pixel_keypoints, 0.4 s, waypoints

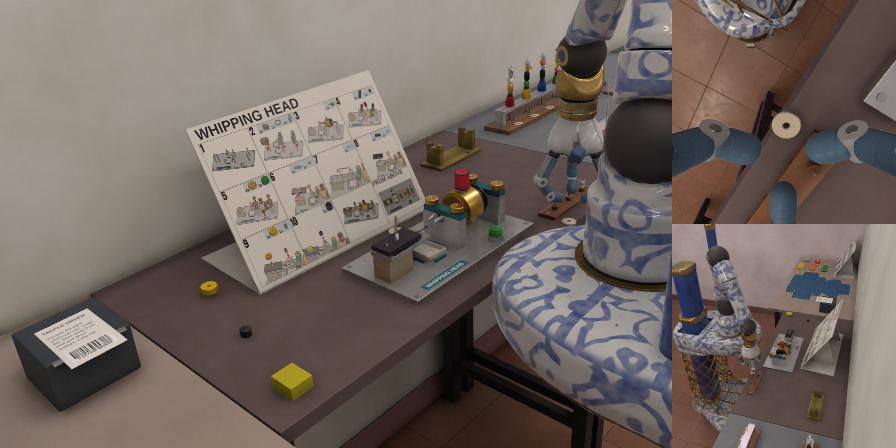R 406 -43 1200, 8 90 43, -70 -26 67, 33, tips 0 -25 133, 21 12 133, -21 12 133. Base. Camera 581, -9 -89 -45

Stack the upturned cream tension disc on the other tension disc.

R733402515743505512717489520t500500500i500500500m500500500 B500500500
